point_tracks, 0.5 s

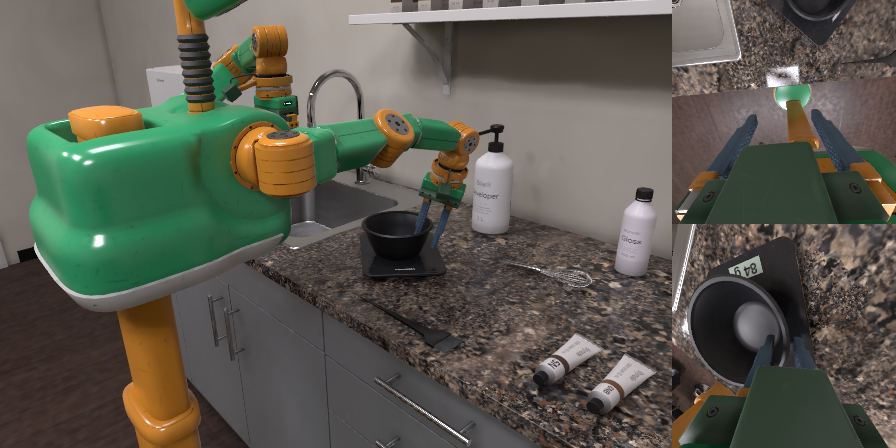R 187 32 1067, -19 84 52, 91 34 -22, 28. L -104 -101 961, 4 93 37, 64 26 -72, 80. Camera 493, -4 -93 -37
0: (441.9, 188.0, 1.005)
1: (413.9, 234.2, 1.072)
2: (435.7, 242.2, 1.062)
10: (273.9, 104.5, 0.917)
11: (294.9, 174.5, 0.925)
12: (264.9, 164.6, 0.997)

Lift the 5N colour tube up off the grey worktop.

0: (447.2, 171.3, 0.987)
1: (418.1, 219.3, 1.055)
2: (441.8, 227.5, 1.044)
10: (281.9, 107.1, 0.911)
11: (307.5, 174.8, 0.918)
12: (282.2, 169.1, 0.988)
